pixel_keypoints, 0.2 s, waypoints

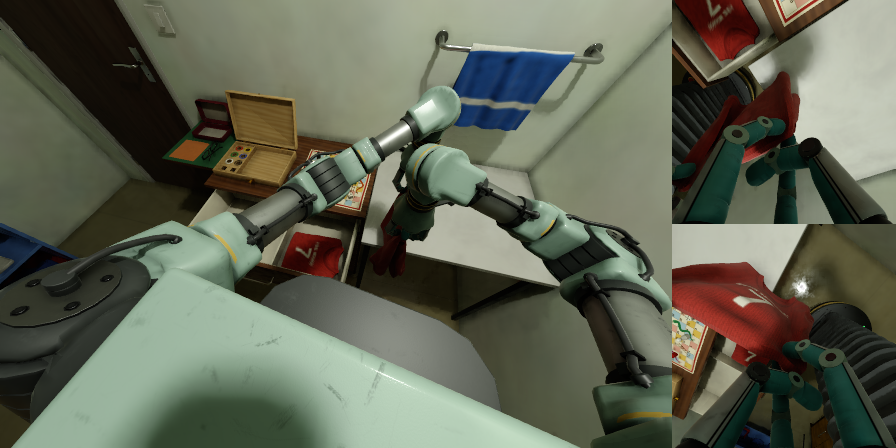R 171 22 574, 4 45 89, -23 87 -43, 16, tips 0 29 101, 10 1 144, -10 0 144. L 208 -101 654, 0 55 83, 24 -81 54, 16, tips 0 -28 102, 9 -2 144, -10 0 143. Base. Head 22 56. Camera 912, 0 -56 -83

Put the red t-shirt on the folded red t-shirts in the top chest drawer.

R576477506564507499563518511t500500500i487498494m512499494 L580399506568445499568452512t500500500i488503494m511501495 B500500500
